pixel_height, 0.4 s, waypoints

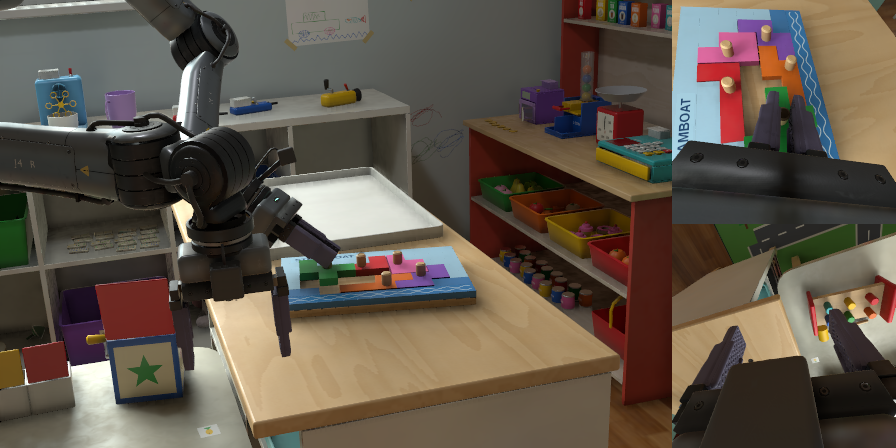R -132 427 895, 3 100 4, -99 3 -14, 94. L -37 451 1254, 79 59 -17, -21 0 -98, 14. Base. Camera 522, -2 31 95, 100 5 0

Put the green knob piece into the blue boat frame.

R236348096 L327260059500500500486
